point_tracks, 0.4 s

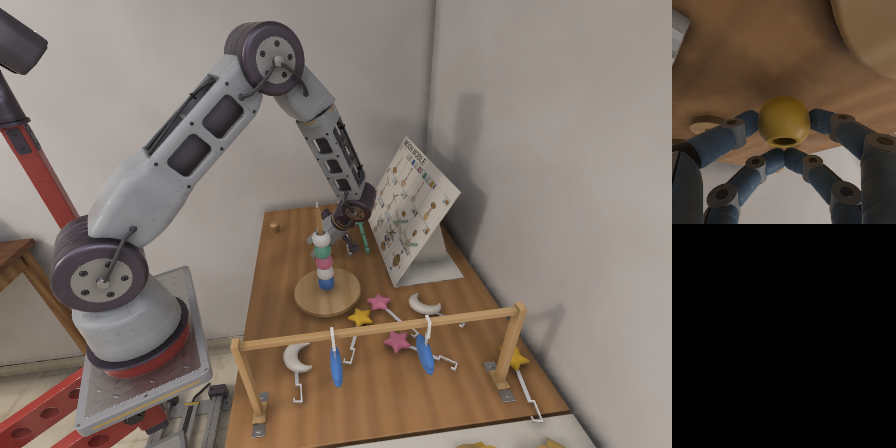R -53 62 1009, -43 46 78, -64 45 -62, 36, tips 18 -26 146, 18 26 146, -18 5 146, -18 -5 145. Base. Camera 1382, -8 -84 -53
0: (334.6, 225.5, 0.915)
1: (323.6, 239.3, 1.026)
2: (310.9, 248.5, 0.991)
3: (0.018, -0.026, 0.146)
4: (0.018, 0.026, 0.146)
5: (-0.018, 0.005, 0.146)
6: (-0.018, -0.005, 0.145)
base: (0.000, 0.000, 0.000)

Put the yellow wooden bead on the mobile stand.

0: (329.8, 193.6, 0.844)
1: (316.5, 215.4, 0.946)
2: (306.5, 221.8, 0.919)
3: (0.018, -0.011, 0.142)
4: (0.018, 0.003, 0.139)
5: (-0.018, -0.014, 0.135)
6: (-0.018, 0.013, 0.135)
